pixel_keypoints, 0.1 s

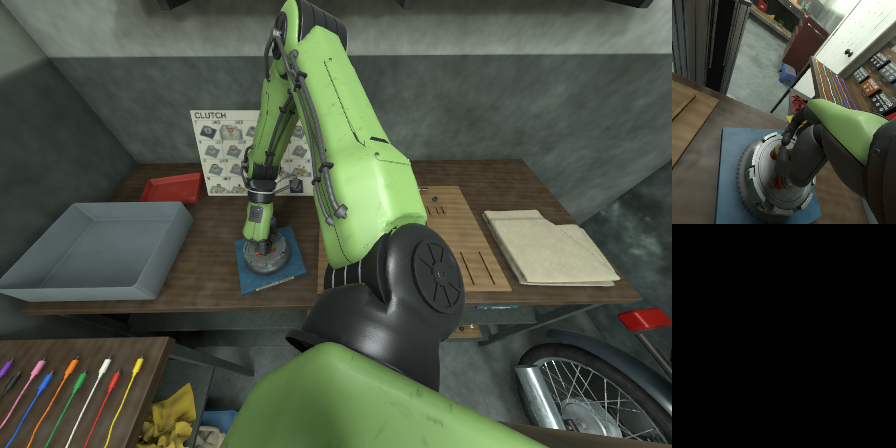R -187 62 636, 0 61 79, -22 77 -60, 0, tips 18 35 106, 20 56 108, 6 44 64, -10 42 57. Base. Head -66 52. Camera 634, 0 -61 -79

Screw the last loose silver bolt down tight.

R422490502436527501432534501t501508496i501492496m500501499r500501499 B500500500
